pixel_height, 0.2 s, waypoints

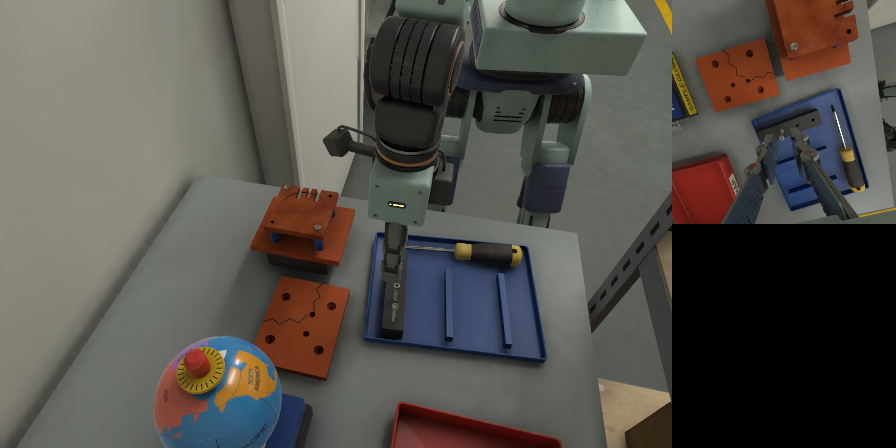R 62 474 354, -1 100 -1, 25 1 97, 22. Base. Camera 589, -2 75 66, 100 3 0

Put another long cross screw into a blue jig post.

R398270101500500500500 B500500500
